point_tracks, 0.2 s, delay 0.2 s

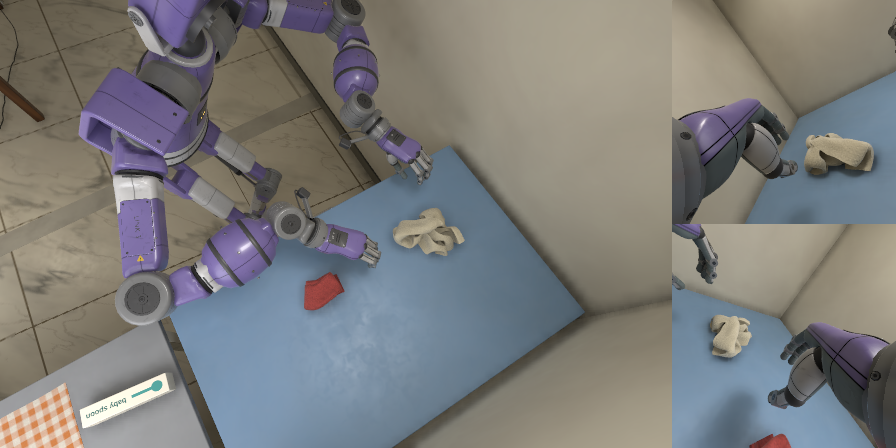R 53 68 899, 28 41 87, 93 10 -34, 54, tips 15 12 124, 21 81 125, 4 82 125, -12 82 122. L 197 -122 973, 42 60 68, -69 -28 66, 36, tips 15 -22 124, 21 -72 125, 4 -72 125, -13 -73 122. Base. Camera 1785, 1 -36 -93
0: (344.4, 231.9, 0.794)
1: (342.7, 249.4, 0.912)
2: (372.3, 253.2, 0.886)
3: (0.015, 0.012, 0.124)
4: (0.021, 0.081, 0.125)
5: (0.004, 0.082, 0.125)
6: (-0.012, 0.082, 0.122)
10: (396.9, 141.5, 0.891)
11: (402.3, 173.9, 0.992)
12: (420.1, 178.1, 0.955)
13: (0.015, -0.022, 0.124)
14: (0.021, -0.072, 0.125)
15: (0.004, -0.072, 0.125)
16: (-0.013, -0.073, 0.122)
base: (0.000, 0.000, 0.000)

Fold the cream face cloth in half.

0: (344.4, 231.8, 0.794)
1: (342.6, 249.4, 0.912)
2: (372.4, 253.2, 0.886)
4: (0.021, 0.082, 0.125)
10: (391.4, 154.0, 0.911)
11: (395.6, 184.9, 1.013)
12: (412.5, 191.1, 0.974)
13: (0.015, -0.021, 0.124)
14: (0.021, -0.073, 0.125)
15: (0.004, -0.073, 0.125)
